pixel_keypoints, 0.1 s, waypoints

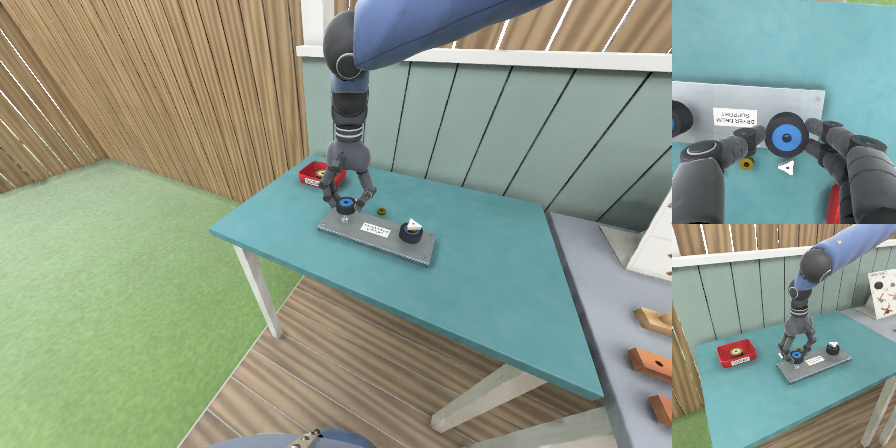R 31 -63 629, 1 76 65, -89 -28 35, 48, tips 0 -34 177, 15 36 179, -15 37 179. Camera 454, 0 -76 -65

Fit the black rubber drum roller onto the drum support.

R511418524518478525501471517t500516495i500487498m500487498
